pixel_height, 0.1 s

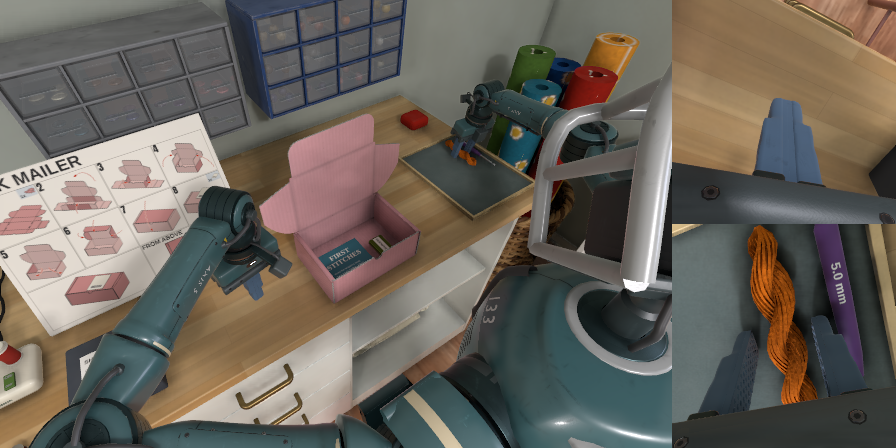R 365 685 930, -9 98 15, 90 2 44, 40. L -167 565 359, 0 100 -1, -72 -1 -70, 0. Base. Camera 706, -3 73 68, 100 4 0

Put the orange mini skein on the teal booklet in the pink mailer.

R460150021500500500495 L255291141 B500500500
